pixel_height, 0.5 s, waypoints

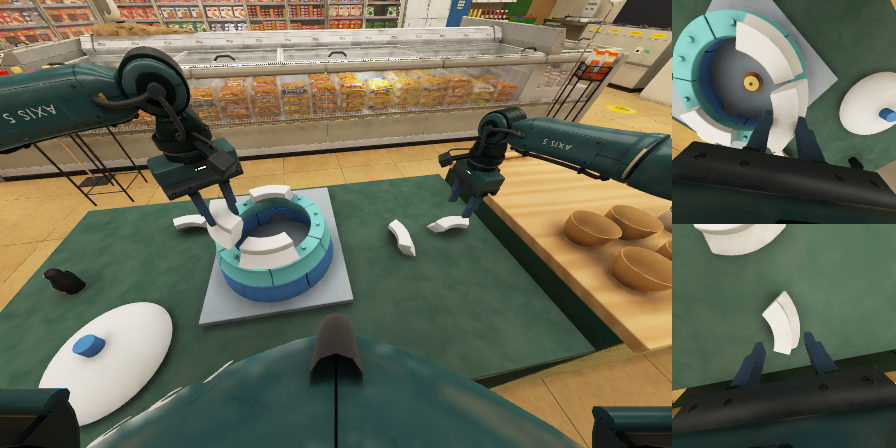R 329 391 449, 1 100 0, -17 0 99, 54. L -209 280 299, 0 100 0, -77 0 -64, 32. Base. Head 0 46. Camera 480, 0 72 70, 100 0 0

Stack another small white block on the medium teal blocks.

R459205087 L224223174499500499468 B500500500
